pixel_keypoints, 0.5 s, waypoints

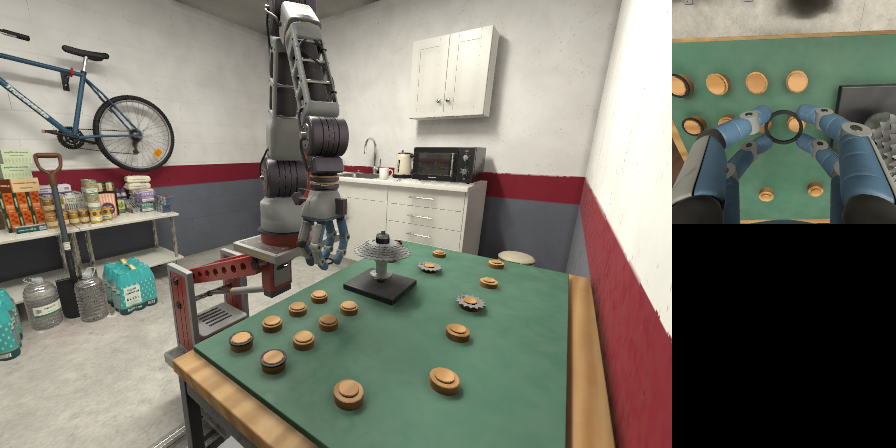R -25 75 646, -1 97 23, 61 -18 77, 26, tips 19 -20 146, 18 22 146, -18 21 146, -18 -21 146. Camera 359, 1 -97 -24

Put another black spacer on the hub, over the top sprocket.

R529430587523510590532504579t500501500i500499500m500498500r500501500
